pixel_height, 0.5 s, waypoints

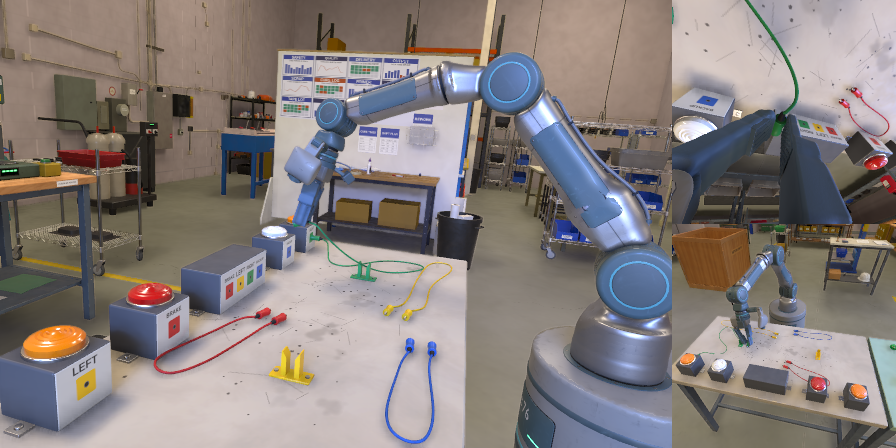R -66 223 1021, -27 95 -12, -19 -18 -97, 13. Base. Camera 384, 2 22 98, 100 -7 0

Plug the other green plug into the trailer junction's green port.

R280265069494510527487 B500500500
